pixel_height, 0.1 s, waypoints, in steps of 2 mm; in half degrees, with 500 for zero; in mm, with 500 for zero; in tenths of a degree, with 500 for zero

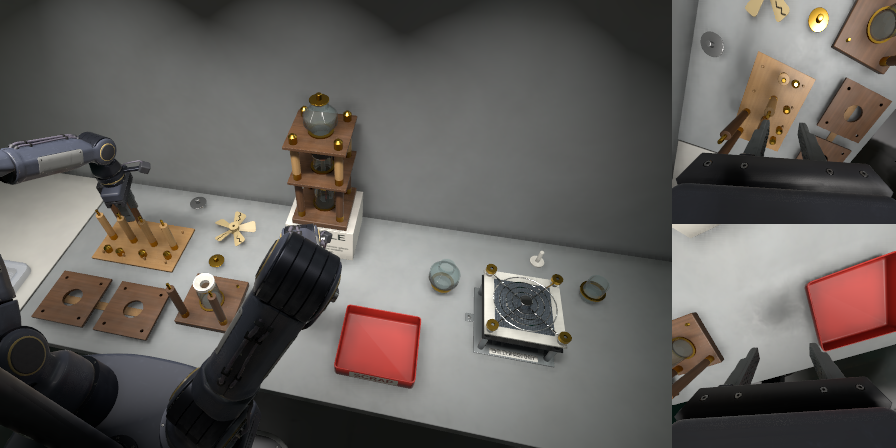R -85 906 531, 0 100 1, 90 0 -43, 72. L -588 889 806, 0 100 0, 13 0 -99, 40. Base. Camera 1887, -2 77 64, 100 2 0

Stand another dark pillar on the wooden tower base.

R308298490501498500500 L128203498500468501500 B500501500
